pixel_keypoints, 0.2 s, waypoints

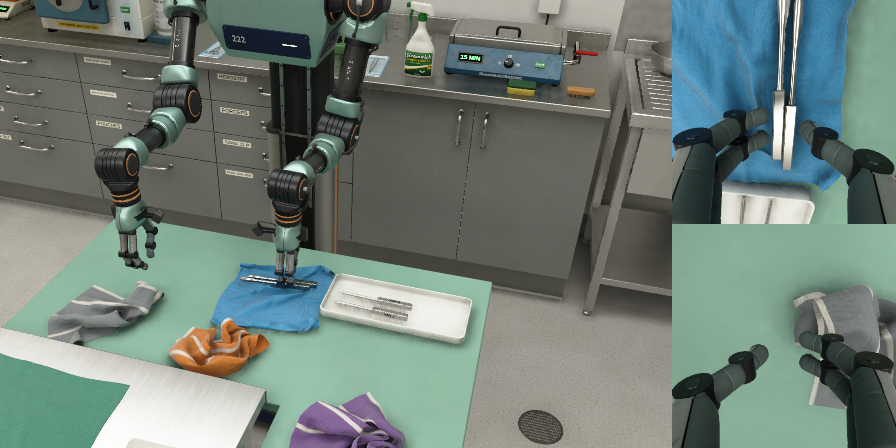R -432 76 1605, 11 85 51, -32 51 -80, 27, tips 0 -23 145, 12 21 147, -12 21 146. L -107 115 1645, -1 83 55, 20 -54 82, 26, tips 0 22 146, 12 -21 146, -12 -21 146. Base. Camera 1884, 1 -84 -55

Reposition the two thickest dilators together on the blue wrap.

R296480500316539502303558498t500500500i500501500m500500500 L452516505457569506451590503t500500500i500500500m500500500 B500500500
